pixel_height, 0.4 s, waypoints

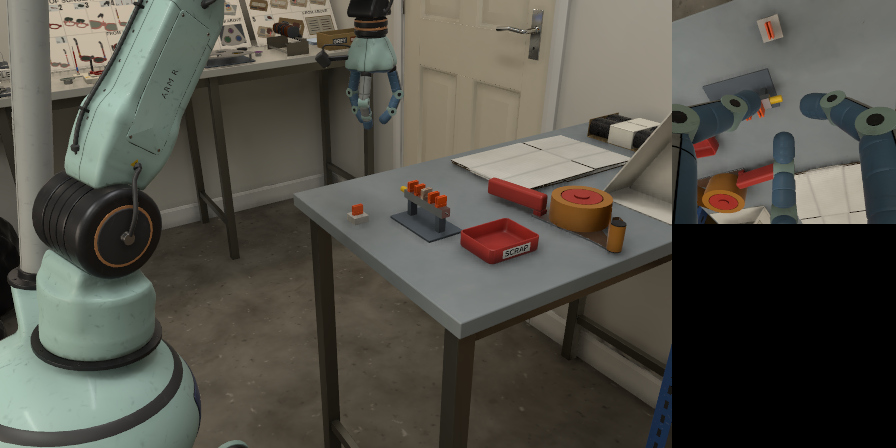R 55 320 1110, 0 100 0, 29 0 96, 32, tips 0 -28 147, 19 11 147, -19 11 147. Camera 522, -2 44 90, 100 4 0

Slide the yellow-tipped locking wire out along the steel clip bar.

R402135163500526500472t500511498i491496497m509496497
